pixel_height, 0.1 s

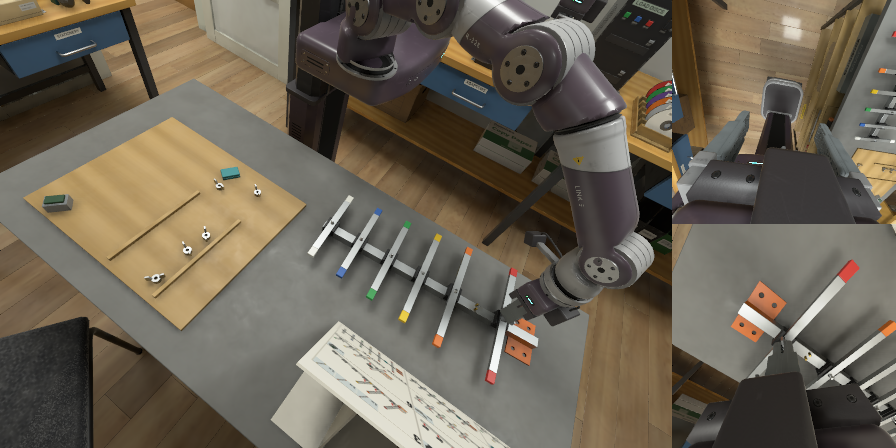R 424 531 200, 1 100 0, -94 1 -34, 2. L 478 271 671, 0 100 0, -55 0 -83, 94. Base. Camera 593, 13 81 57, 99 -16 0

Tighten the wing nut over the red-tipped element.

R511313062500554500498 L539052321 B500500500
